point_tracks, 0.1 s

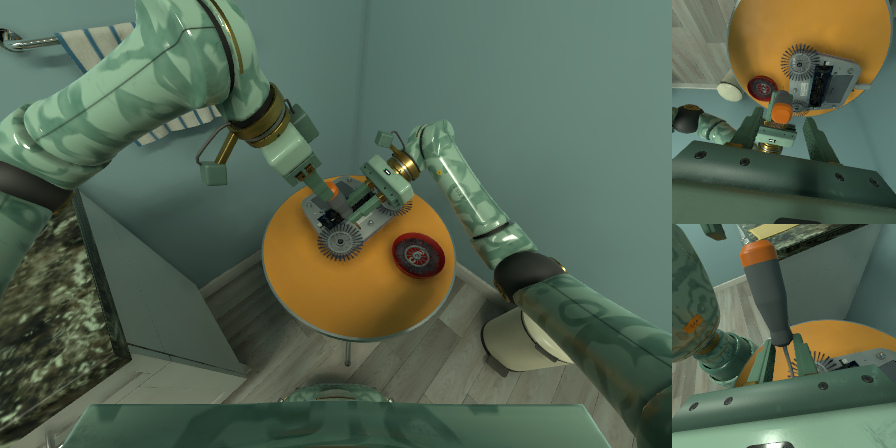R 30 -26 474, -76 63 16, -47 -70 54, 26. L -32 -70 367, 40 38 84, -47 -70 54, 56. Base. Head 0 52. Camera 1333, 0 -61 -79
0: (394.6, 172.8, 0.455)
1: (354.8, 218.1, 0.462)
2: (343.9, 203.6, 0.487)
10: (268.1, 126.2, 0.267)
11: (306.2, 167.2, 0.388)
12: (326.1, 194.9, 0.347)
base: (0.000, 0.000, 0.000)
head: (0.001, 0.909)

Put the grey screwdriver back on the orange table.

0: (385.2, 175.4, 0.453)
1: (345.3, 218.7, 0.477)
2: (340.1, 212.1, 0.485)
10: (245.7, 116.6, 0.263)
11: (291.2, 161.5, 0.384)
12: (309.5, 188.7, 0.342)
